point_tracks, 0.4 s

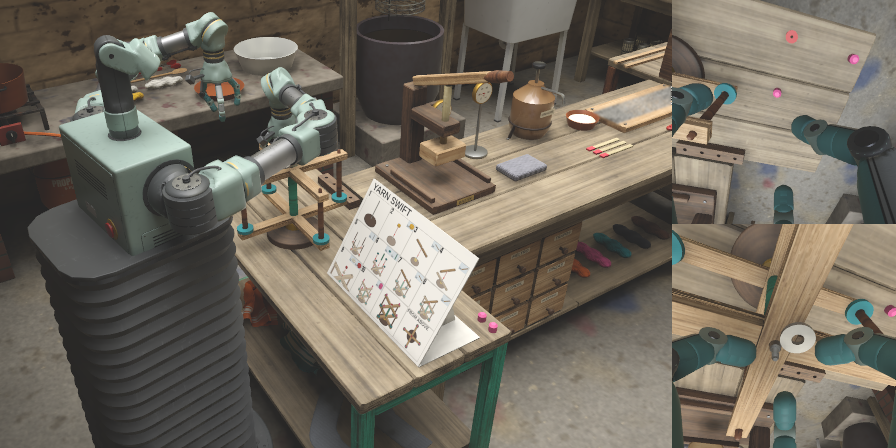R -134 -186 1952, 7 74 67, -37 -61 70, 46, tips 0 -30 133, 28 16 133, -26 16 133. L -350 -348 2061, 0 83 56, -97 -14 21, 82, tips 0 15 147, 56 -33 147, -57 -33 146. Base. Camera 1959, -1 -83 -56
0: (282.8, 122.1, 1.871)
1: (291.5, 163.9, 1.929)
2: (283.9, 151.3, 1.975)
3: (0.000, -0.030, 0.133)
4: (0.028, 0.016, 0.133)
5: (-0.026, 0.016, 0.133)
10: (214.3, 68.5, 1.994)
11: (202.6, 105.0, 2.071)
12: (234.1, 108.6, 2.050)
13: (0.000, 0.015, 0.147)
14: (0.056, -0.033, 0.147)
15: (-0.057, -0.033, 0.146)
base: (0.000, 0.000, 0.000)

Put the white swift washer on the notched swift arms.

0: (281.5, 117.6, 1.887)
1: (285.3, 161.5, 1.928)
2: (281.6, 151.1, 1.980)
4: (0.027, 0.015, 0.133)
10: (214.4, 68.6, 1.993)
11: (202.6, 105.0, 2.071)
12: (234.3, 108.6, 2.050)
13: (0.000, 0.016, 0.147)
15: (-0.056, -0.033, 0.147)
